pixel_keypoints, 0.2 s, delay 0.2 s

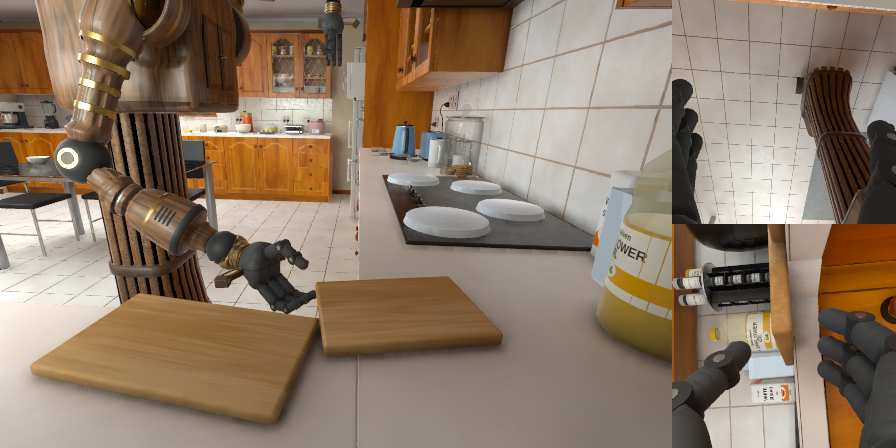R -62 102 602, 78 21 -59, -1 95 32, 51, tips 0 -35 145, 23 34 146, 0 34 146, -23 34 146. L -13 -608 1250, -1 95 31, -7 31 -95, 126, tips 0 76 145, 23 -74 147, 0 -74 147, -23 -74 147. Camera 1195, 2 -95 -31

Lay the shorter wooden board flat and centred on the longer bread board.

R422556497466560498467607494t500505500i500495500m500495500r500495500 L496198500
